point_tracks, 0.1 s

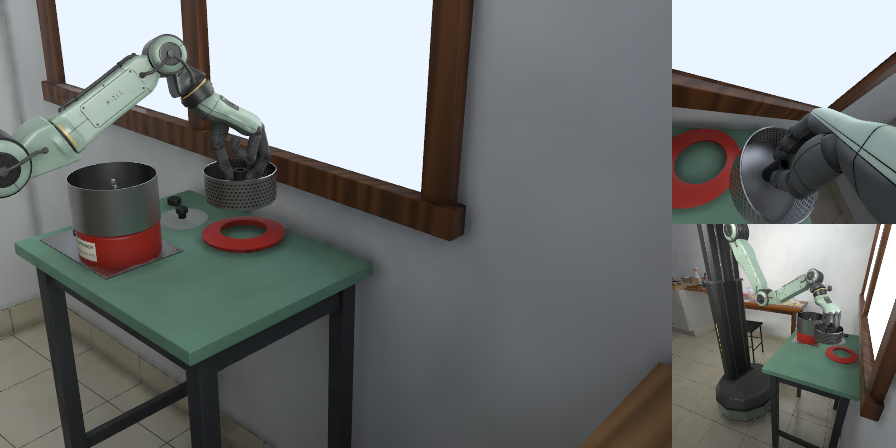R -186 -101 1438, 0 92 39, 99 -5 12, 16, tips 20 36 149, 31 70 150, 8 72 150, -13 51 67. Base. Camera 665, 1 -92 -39
0: (236.5, 110.6, 1.390)
1: (230.3, 171.3, 1.436)
2: (248.7, 170.6, 1.440)
3: (0.020, 0.036, 0.149)
4: (0.031, 0.070, 0.150)
5: (0.008, 0.072, 0.150)
6: (-0.013, 0.051, 0.067)
base: (0.000, 0.000, 0.000)

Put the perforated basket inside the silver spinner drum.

0: (209.4, 92.9, 1.387)
1: (207.1, 154.3, 1.432)
2: (218.1, 153.7, 1.436)
3: (0.022, 0.056, 0.143)
4: (0.029, 0.059, 0.147)
5: (0.007, 0.063, 0.146)
6: (-0.013, 0.052, 0.067)
